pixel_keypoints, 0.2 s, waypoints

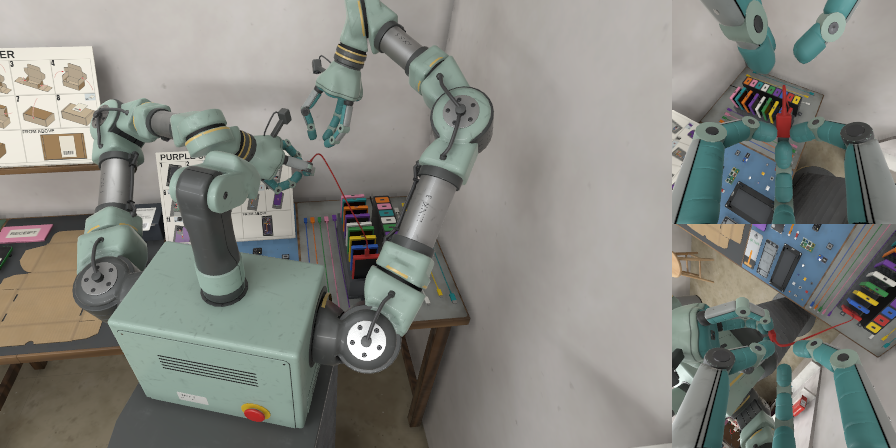R -26 -182 902, -32 82 47, 94 22 27, 24, tips 0 -20 146, 17 10 147, -17 10 146. L -68 -108 925, 66 20 72, 72 9 -69, 12, tips 0 16 133, 14 -9 133, -8 -5 130. Base. Camera 1002, 2 -75 -66

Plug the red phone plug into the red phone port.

R498265471467349459484355469t500499500i500500500m500500500 L423396500470423504464422495t500496497i497505497m499499500
